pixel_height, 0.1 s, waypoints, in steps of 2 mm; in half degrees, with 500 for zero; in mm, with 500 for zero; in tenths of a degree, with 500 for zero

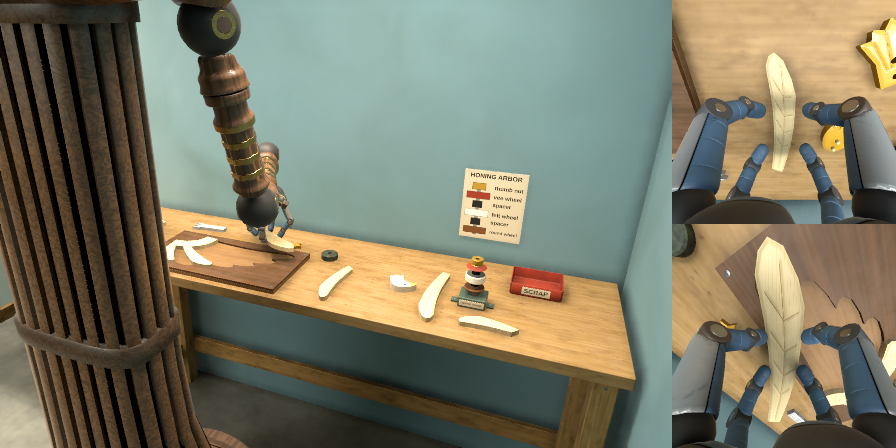R -237 719 1649, -5 100 3, -99 -5 11, 65, tips 0 -45 177, 45 1 178, 1 40 177, -42 -1 178. L -757 737 1801, 0 100 0, -92 0 -39, 78, tips 0 49 179, 48 0 179, 0 -49 179, -48 0 179. Base. Camera 1664, 0 38 92, 100 0 0

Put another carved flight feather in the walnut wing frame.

R263232473501481500485t500503499i492495498m498497499r504503499 L133219464t500500500i500500500m500500500r500500500 B500500500
